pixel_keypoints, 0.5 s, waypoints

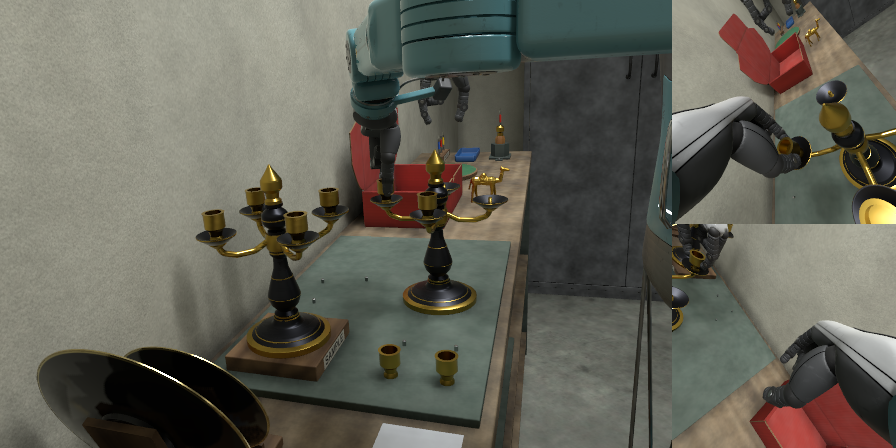R 207 -209 1097, 8 95 30, -100 8 3, 28, tips 15 17 124, 15 76 125, 6 44 74. L 77 -61 872, 8 95 29, 3 29 -96, 10, tips 16 -30 124, 16 -65 126, 7 -44 64. Camera 408, -8 -95 -30

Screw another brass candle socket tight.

R603242500t500500500i500501500m500500500 L543322500543441510552437491t499489497i502513496m500499499
